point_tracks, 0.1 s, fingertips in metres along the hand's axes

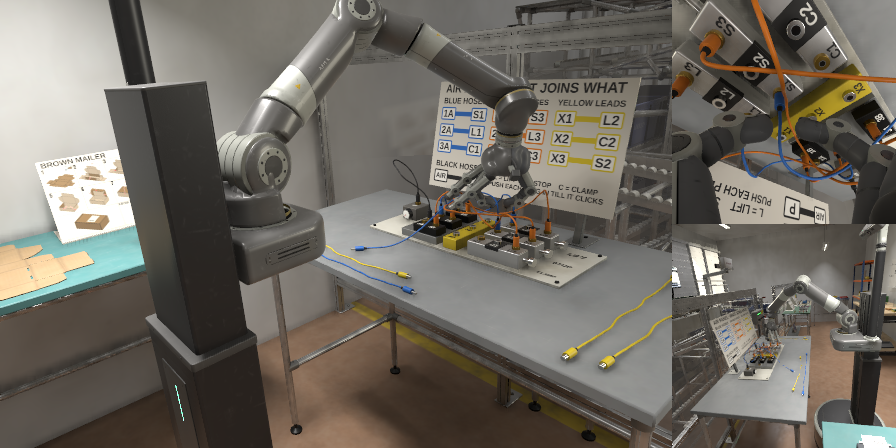R 418 -46 1239, 7 83 55, -99 -1 13, 19, tips 0 -22 158, 30 125 157, 0 20 160, -30 124 157. Base. Camera 521, -8 -94 -32
0: (504.0, 162.8, 1.173)
1: (506.0, 205.0, 1.237)
2: (490.1, 204.9, 1.242)
3 thumb: (0.000, -0.022, 0.158)
4 index: (0.030, 0.125, 0.157)
5 middle: (0.000, 0.020, 0.160)
6 ring: (-0.030, 0.124, 0.157)
base: (0.000, 0.000, 0.000)

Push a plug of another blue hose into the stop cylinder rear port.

0: (504.1, 148.7, 1.158)
1: (505.8, 192.2, 1.222)
2: (489.7, 192.1, 1.227)
4 index: (0.030, 0.126, 0.156)
